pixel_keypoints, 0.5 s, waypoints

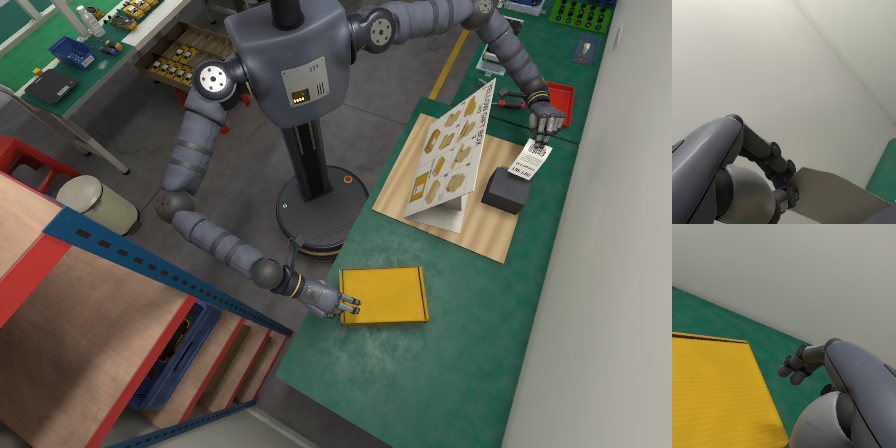R 19 199 852, 50 32 81, 75 31 -58, 75, tips 15 2 125, 24 91 126, 6 92 126, -10 41 66, -21 39 60. L 620 -244 971, -3 99 16, 7 -15 99, 0, tips 15 -41 123, 23 -50 125, 7 -52 124, -10 -42 56, -22 -42 51. Base. Camera 1815, -6 -41 -91

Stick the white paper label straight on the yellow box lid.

R482599500492597503521622497t500500500i500500500m500500500r500500500l501500499 L709318481702380482706379482t502484493i498510496m499510495r499499499l500500500 B500500500
